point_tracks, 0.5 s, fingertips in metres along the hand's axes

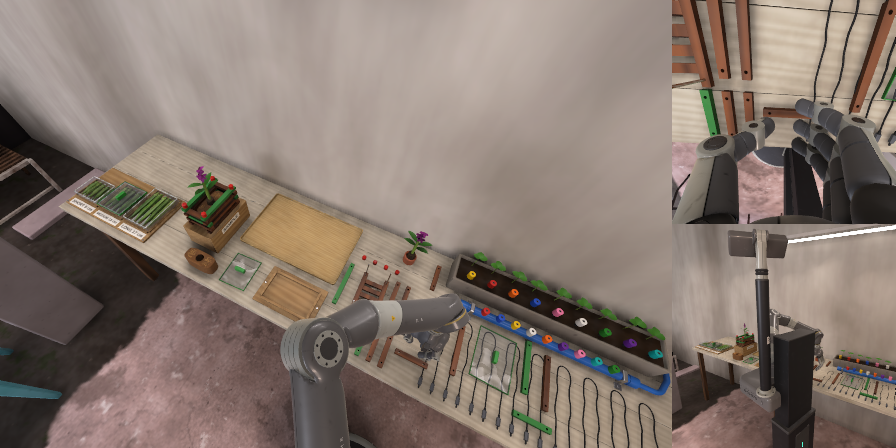R 270 391 1003, -6 59 81, 90 38 -21, 24, tips 0 -25 176, 30 23 178, 0 23 178, -30 23 178. Base. Camera 1139, 6 -58 -81
0: (427.6, 330.2, 0.906)
1: (410.1, 338.0, 1.008)
2: (422.9, 344.2, 0.998)
3 thumb: (0.000, -0.025, 0.176)
4 index: (0.030, 0.023, 0.178)
5 middle: (0.000, 0.023, 0.178)
6 ring: (-0.030, 0.023, 0.178)
base: (0.000, 0.000, 0.000)

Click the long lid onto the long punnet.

0: (475.9, 335.3, 0.910)
1: (453.6, 342.4, 1.012)
2: (466.7, 348.8, 1.002)
4 index: (0.030, 0.022, 0.178)
5 middle: (0.000, 0.022, 0.178)
